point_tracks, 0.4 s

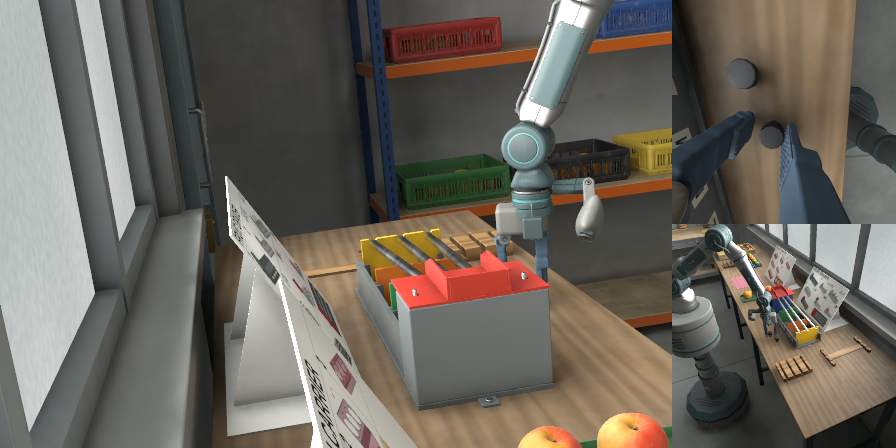R 341 109 1385, 11 96 24, 97 -5 -25, 37. Base. Camera 1343, -11 -96 -24
0: (531.9, 219.2, 1.356)
1: (518.6, 287.9, 1.392)
2: (553.1, 286.9, 1.378)
base: (0.000, 0.000, 0.000)

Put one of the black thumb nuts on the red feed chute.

0: (531.8, 218.5, 1.355)
1: (529.7, 286.9, 1.387)
2: (541.8, 286.6, 1.382)
